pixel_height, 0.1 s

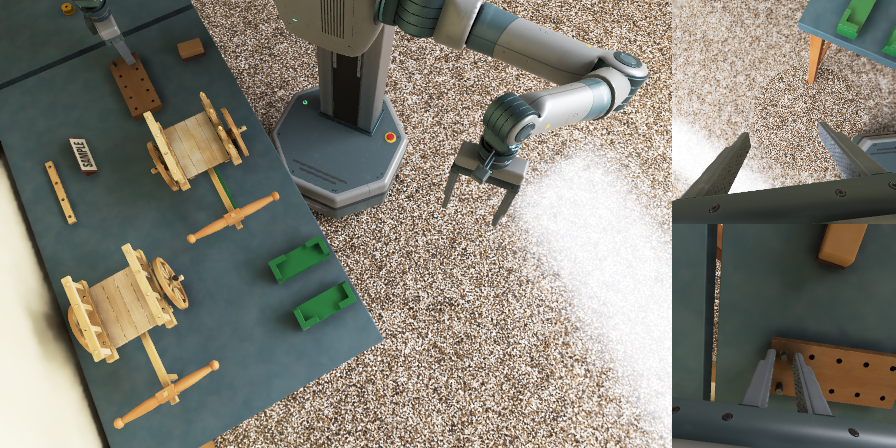R -620 1096 882, 0 100 0, 49 0 -87, 26. L 292 916 330, -2 95 -30, -90 11 41, 100. Base. Camera 1136, 0 95 31, 100 0 0

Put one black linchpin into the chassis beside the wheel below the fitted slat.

R127055039500500500474 L470209220500500500500 B500500500
